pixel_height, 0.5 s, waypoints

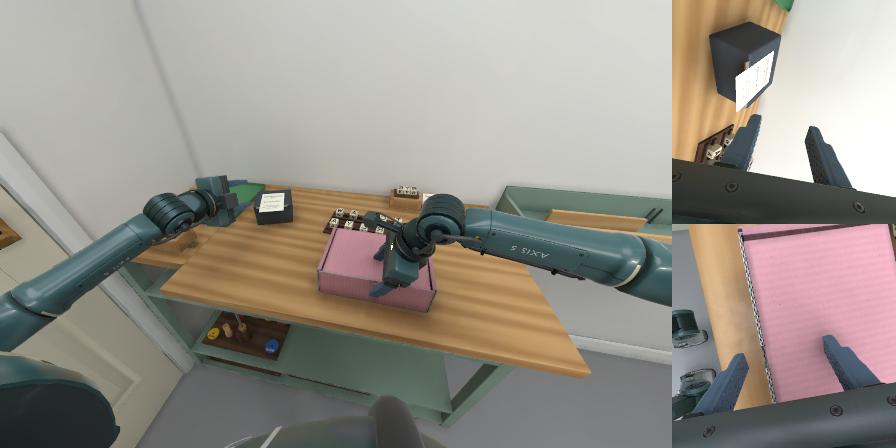R 92 389 339, -32 91 28, 21 -22 95, 81. L -247 299 540, 29 30 91, -7 -94 33, 48. Base. Camera 473, 0 60 80, 100 0 0

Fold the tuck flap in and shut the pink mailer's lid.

R378267105498501500499 L241191173501501500500 B500500500
